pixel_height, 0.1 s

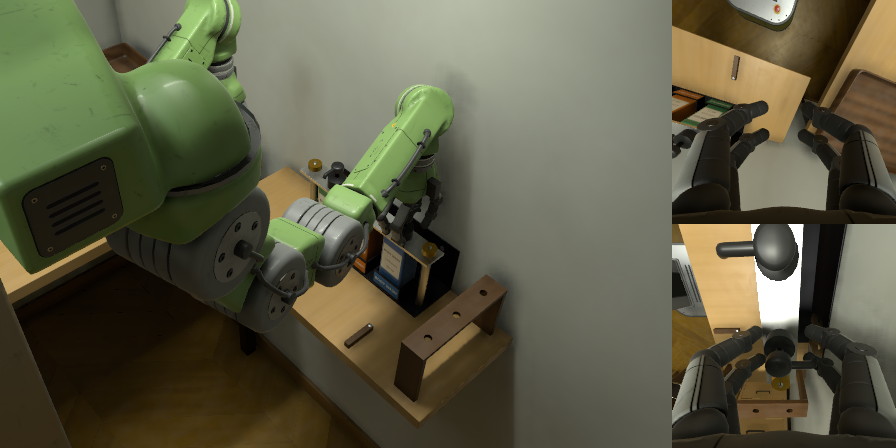R 170 927 930, 0 100 0, 71 0 70, 46, tips 19 -31 146, 18 31 147, -18 31 147, -18 -31 147. L -171 861 1074, 0 100 0, -88 0 48, 36, tips 19 26 146, 18 -25 147, -18 -25 147, -18 25 146. Base. Camera 1089, 3 71 71, 100 -5 0

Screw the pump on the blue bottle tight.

R405224164500452500499t500500500i500500500m500500500r500500500 L221139228500500500501t500501500i500499501m500500500r500500501 B500500500
